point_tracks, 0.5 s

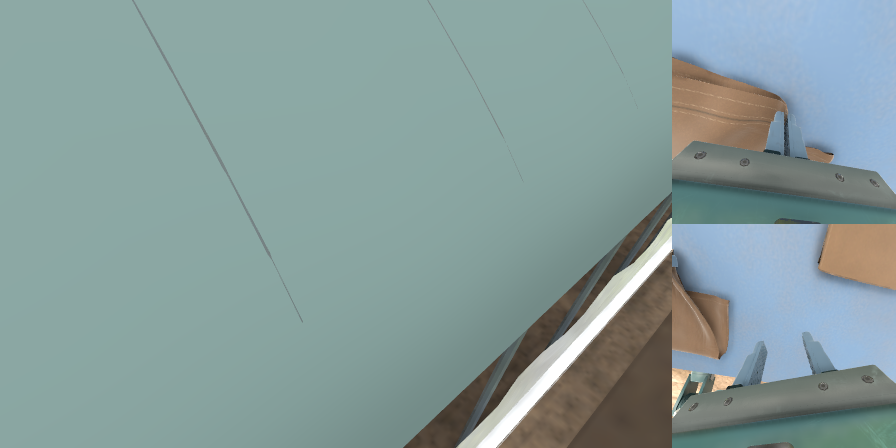R 76 -114 1469, -2 76 66, -43 58 -69, 50. L 311 -71 1654, -2 76 65, -77 40 -49, 3. Base. Camera 1065, 2 -75 -66
0: (358.7, 161.2, 1.390)
1: (360.6, 185.2, 1.493)
2: (352.6, 195.8, 1.445)
10: (418.6, 179.7, 1.576)
11: (412.0, 206.0, 1.648)
12: (416.0, 203.8, 1.660)
base: (0.000, 0.000, 0.000)

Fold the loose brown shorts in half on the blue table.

0: (358.6, 161.1, 1.390)
1: (360.6, 185.1, 1.493)
2: (352.6, 195.8, 1.445)
10: (427.7, 157.7, 1.535)
11: (420.9, 185.5, 1.608)
12: (424.4, 183.6, 1.618)
